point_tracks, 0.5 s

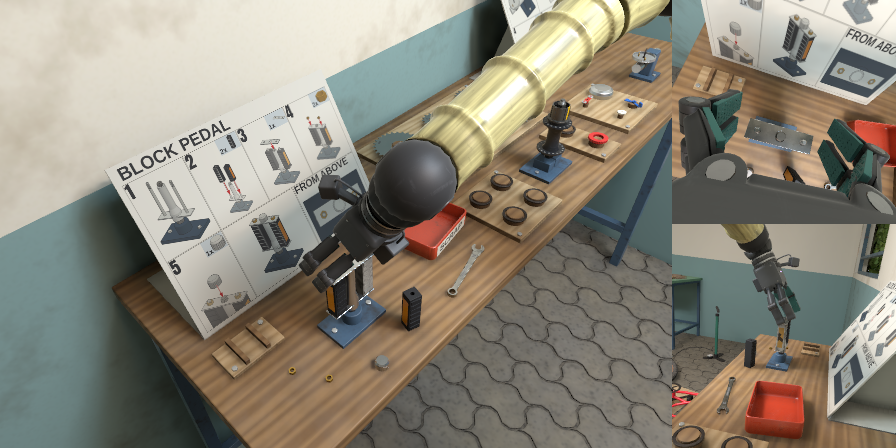R 9 45 739, -32 39 86, 71 -50 50, 104. Camera 667, -6 -75 -66
0: (373.3, 221.1, 0.636)
1: (310.0, 277.2, 0.709)
2: (370.0, 232.0, 0.770)

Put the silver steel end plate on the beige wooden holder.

0: (373.6, 221.6, 0.636)
1: (317.5, 272.4, 0.715)
2: (364.2, 236.9, 0.763)
